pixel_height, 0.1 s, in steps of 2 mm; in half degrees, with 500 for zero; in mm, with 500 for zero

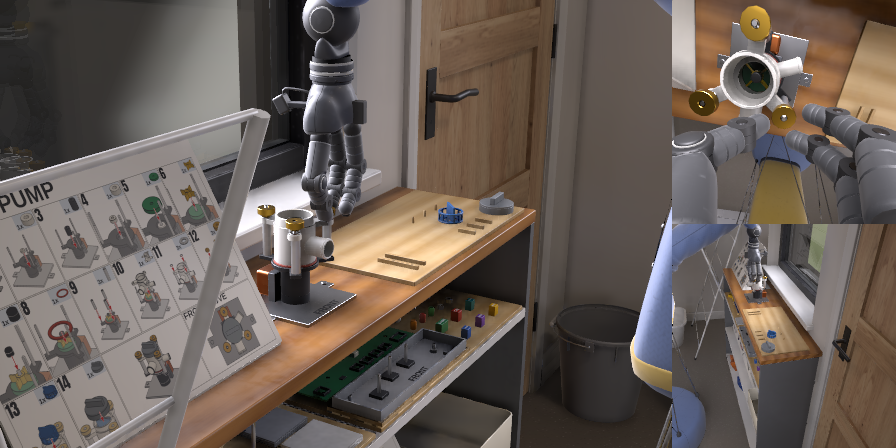R -4 422 1357, 1 100 0, 40 0 92, 24, tips 0 -26 176, 15 28 178, -15 13 175. Camera 1427, 0 32 95, 100 0 0

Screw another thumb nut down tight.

R332203503500500500507t500499501i500498500m500512503
